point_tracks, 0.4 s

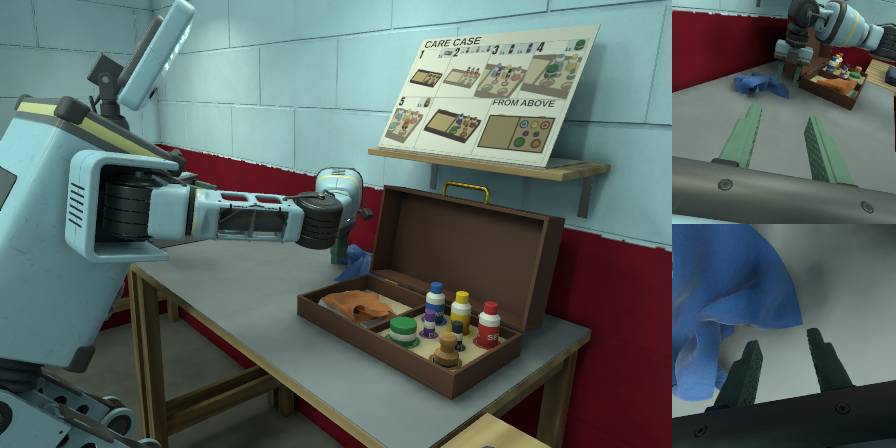R 9 89 1306, -3 97 26, -42 22 -88, 43. L -379 -100 1432, 93 24 -28, -34 24 -91, 41. Base. Camera 477, 3 -97 -25
0: (339.5, 212.7, 1.276)
1: (342.8, 252.6, 1.334)
2: (333.3, 259.1, 1.279)
10: (173.4, 180.7, 1.466)
11: (201.1, 191.0, 1.404)
12: (213.1, 187.4, 1.460)
base: (0.000, 0.000, 0.000)

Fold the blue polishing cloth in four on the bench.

0: (340.4, 212.9, 1.278)
1: (343.9, 252.8, 1.336)
2: (333.9, 259.2, 1.282)
10: (173.3, 180.1, 1.464)
11: (201.2, 190.6, 1.403)
12: (213.1, 186.9, 1.459)
